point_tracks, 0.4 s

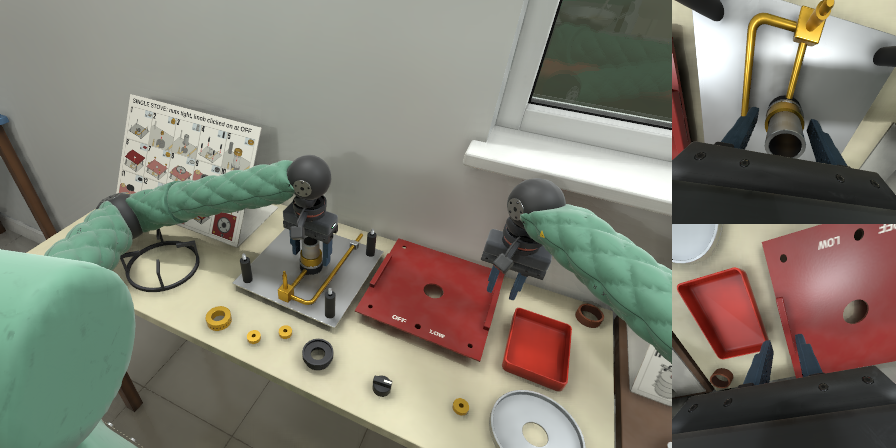R 329 129 849, -2 77 63, -89 -30 34, 32. L -57 69 980, -2 77 63, -89 -30 35, 68. Base. Camera 731, 2 -78 -63
0: (519.2, 242.9, 0.773)
1: (515.0, 292.7, 0.841)
2: (488.1, 283.4, 0.858)
10: (309.1, 211.6, 0.904)
11: (293.7, 246.9, 0.996)
12: (327.3, 259.6, 0.965)
base: (0.000, 0.000, 0.000)

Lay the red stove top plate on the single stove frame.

0: (519.1, 242.6, 0.774)
1: (515.0, 292.5, 0.841)
2: (488.1, 283.2, 0.858)
10: (309.4, 211.8, 0.904)
11: (294.0, 247.0, 0.996)
12: (327.6, 259.7, 0.965)
base: (-0.001, 0.003, -0.001)
